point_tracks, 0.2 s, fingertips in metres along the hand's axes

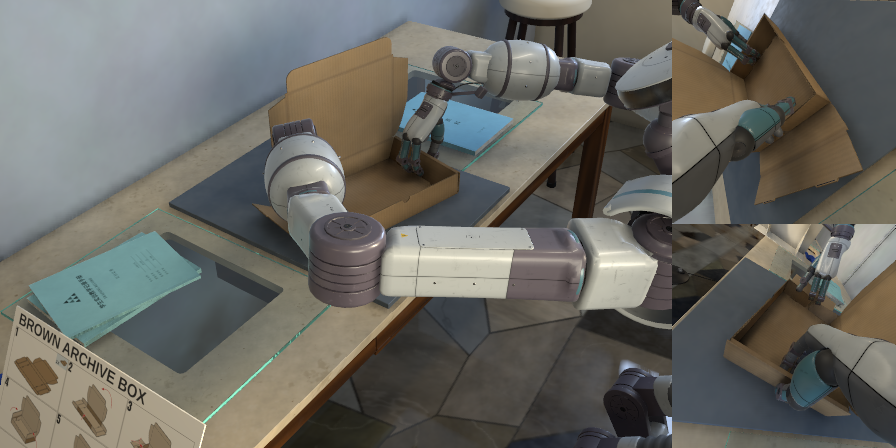R 220 -148 1991, 10 78 62, -79 44 -43, 18, tips 22 45 152, 30 83 154, 6 84 153. L -81 -19 1797, -40 71 58, -64 23 -73, 0, tips 84 -118 99, 33 -100 130, 7 -105 138. Base. Camera 1102, -4 -81 -59
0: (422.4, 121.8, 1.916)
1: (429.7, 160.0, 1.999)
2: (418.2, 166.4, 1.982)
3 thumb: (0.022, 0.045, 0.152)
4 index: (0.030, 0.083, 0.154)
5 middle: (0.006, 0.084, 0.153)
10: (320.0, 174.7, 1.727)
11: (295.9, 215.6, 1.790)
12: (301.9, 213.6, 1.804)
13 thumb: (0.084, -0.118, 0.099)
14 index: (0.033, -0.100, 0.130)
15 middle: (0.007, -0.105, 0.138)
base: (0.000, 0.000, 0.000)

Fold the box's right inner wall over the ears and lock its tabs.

0: (428.2, 120.3, 1.929)
1: (427.7, 162.7, 2.001)
2: (421.3, 165.2, 1.990)
3 thumb: (0.024, 0.065, 0.144)
4 index: (0.029, 0.064, 0.149)
5 middle: (0.006, 0.076, 0.151)
10: (320.9, 178.9, 1.735)
11: (295.7, 219.6, 1.794)
12: (301.7, 217.8, 1.809)
13 thumb: (0.084, -0.118, 0.098)
14 index: (0.035, -0.103, 0.131)
15 middle: (0.006, -0.106, 0.138)
